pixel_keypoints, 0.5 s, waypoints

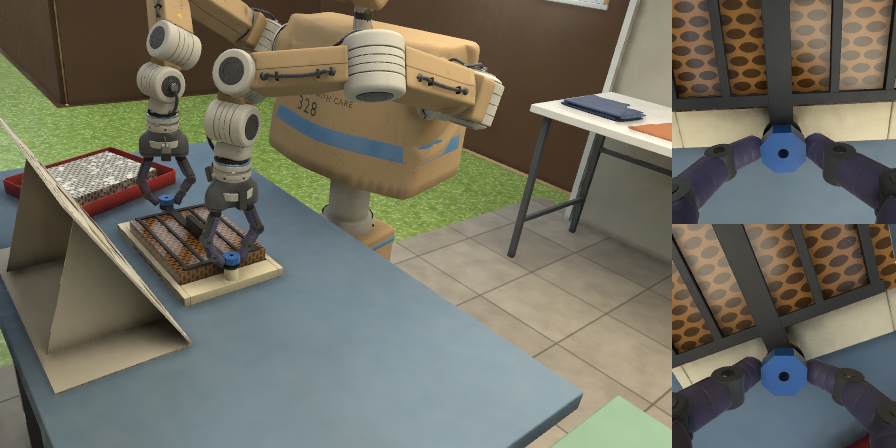R -344 -53 1158, -9 89 45, -96 4 -28, 25, tips 0 -21 146, 0 21 146. L -180 54 981, -9 89 45, 78 -22 59, 24, tips 0 20 145, 0 -20 146. Base. Camera 570, 9 -89 -45

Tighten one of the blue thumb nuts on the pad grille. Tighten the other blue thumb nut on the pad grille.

R328376500335463488326456511t500516494i500477490 L396450500403547484388543516t500484494i500523490 B500500500
